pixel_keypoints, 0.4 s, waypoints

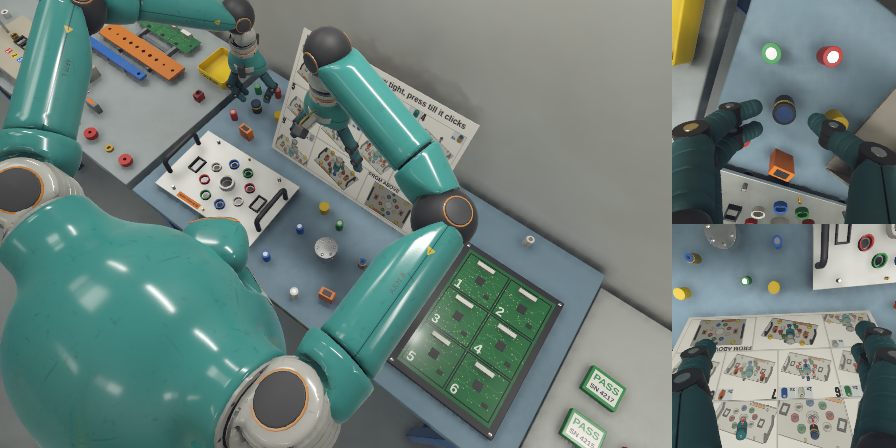R -18 -154 842, -2 43 90, -81 -54 24, 126, tips 0 -75 146, 12 74 147, -12 74 147. L -208 -328 1085, -2 43 90, 97 21 -8, 42, tips 0 31 145, 12 -28 146, -12 -28 146. Base. Camera 897, 2 -43 -90

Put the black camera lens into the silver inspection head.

R490322500 L412264516429319515411314514t500491500i500508500m500508500
